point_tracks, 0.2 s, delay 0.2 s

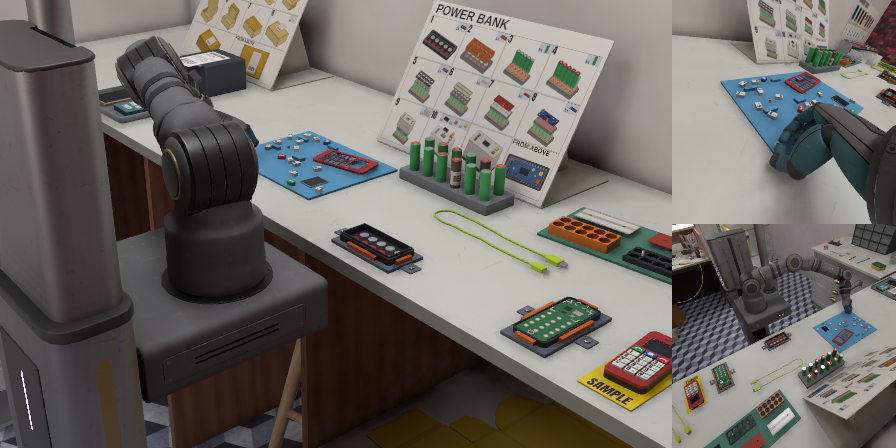R -182 -142 1749, 19 59 79, 92 17 -35, 0, tips 15 30 91, 16 45 92, 5 37 59. Base. Camera 640, 0 -90 -44
0: (224.4, 108.1, 1.654)
1: (237.4, 149.8, 1.752)
2: (246.4, 151.2, 1.745)
3: (0.015, 0.030, 0.091)
4: (0.016, 0.045, 0.092)
5: (0.005, 0.037, 0.059)
base: (0.000, 0.000, 0.000)

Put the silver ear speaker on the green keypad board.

0: (228.1, 100.2, 1.642)
1: (240.6, 142.6, 1.740)
2: (249.8, 144.0, 1.733)
3: (0.015, 0.033, 0.090)
4: (0.016, 0.043, 0.091)
5: (0.005, 0.037, 0.058)
